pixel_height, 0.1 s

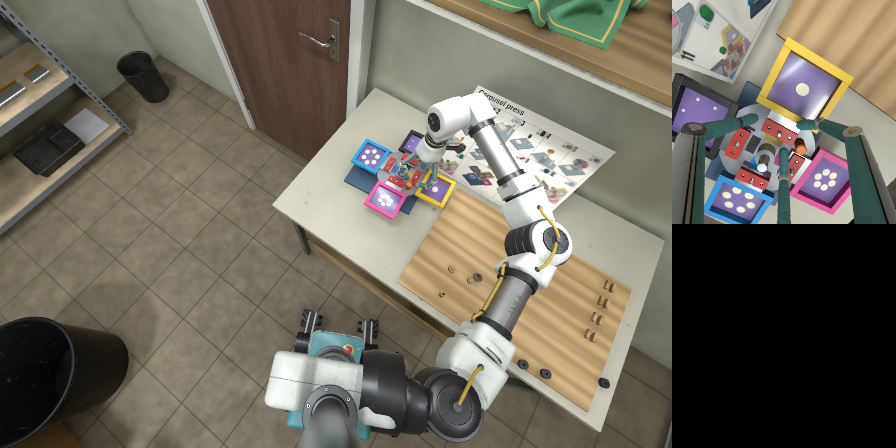R 266 864 498, 0 100 1, -54 0 -84, 59, tips 0 -51 199, 25 14 199, -25 14 199. Base. Camera 958, 0 93 36, 100 0 0

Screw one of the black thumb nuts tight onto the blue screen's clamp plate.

R415177095500500500497t500502500i499500500m501500500 B500500500
